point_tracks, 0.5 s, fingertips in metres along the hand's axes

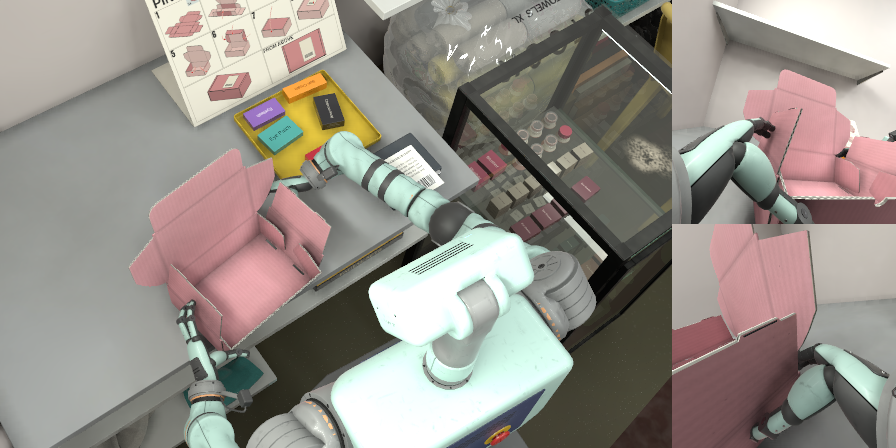R -130 -1 1633, -27 96 -3, -96 -27 12, 77, tips 12 -5 105, 18 84 105, 3 85 105. L -210 187 1484, 39 -58 72, 71 68 16, 81, tips 12 29 91, 18 -108 91, 3 -107 93. Base. Camera 2340, 7 -48 -87
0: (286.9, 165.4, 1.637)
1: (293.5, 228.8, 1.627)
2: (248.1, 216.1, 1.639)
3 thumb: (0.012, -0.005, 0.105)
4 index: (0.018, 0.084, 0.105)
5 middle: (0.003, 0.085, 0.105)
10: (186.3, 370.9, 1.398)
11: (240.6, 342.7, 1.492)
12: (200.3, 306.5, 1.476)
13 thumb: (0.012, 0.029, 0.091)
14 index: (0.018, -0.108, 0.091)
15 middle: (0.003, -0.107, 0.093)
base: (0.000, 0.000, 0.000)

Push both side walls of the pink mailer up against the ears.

0: (283.5, 165.2, 1.635)
1: (294.0, 228.4, 1.627)
2: (246.6, 217.6, 1.637)
3 thumb: (0.013, -0.008, 0.104)
4 index: (0.017, 0.086, 0.105)
5 middle: (0.003, 0.086, 0.105)
10: (185.8, 372.1, 1.399)
11: (239.2, 343.2, 1.495)
12: (198.5, 307.6, 1.478)
13 thumb: (0.012, 0.024, 0.095)
14 index: (0.018, -0.104, 0.094)
15 middle: (0.003, -0.106, 0.094)
